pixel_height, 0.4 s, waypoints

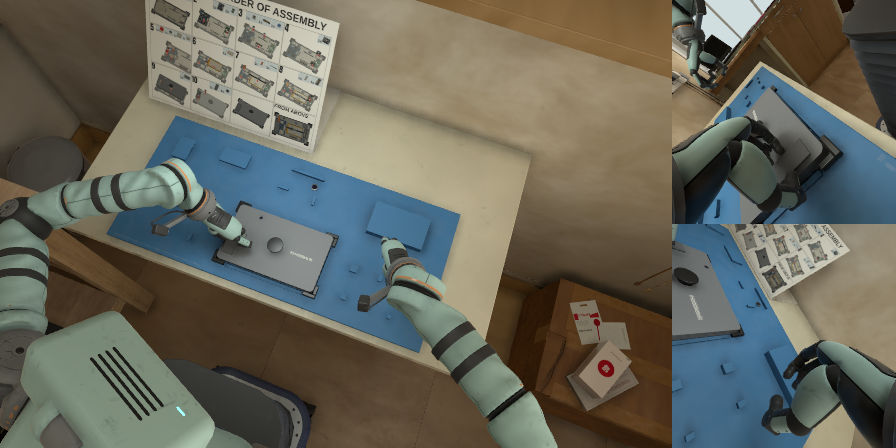R 128 900 266, 0 100 0, -6 0 100, 14, tips 14 21 90, 14 58 92, 5 37 63. L -185 974 340, 0 100 -1, -93 0 36, 14, tips 14 -21 90, 14 -58 91, 6 -36 55. Base. Camera 996, 3 93 36, 100 -3 0

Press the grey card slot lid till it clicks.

R386265095500500500499t500499500i499500499m500500500 L231239029500501500501t500500500i500500500m500500506 B500500500
